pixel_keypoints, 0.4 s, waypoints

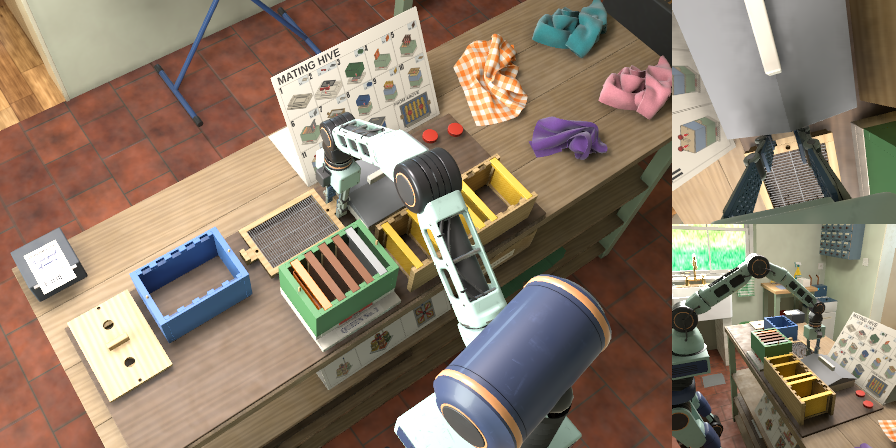R 0 -49 1781, -3 51 86, 57 71 -41, 31. Base. Camera 2403, 2 -51 -86

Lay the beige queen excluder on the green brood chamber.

R510377412504421414509430420
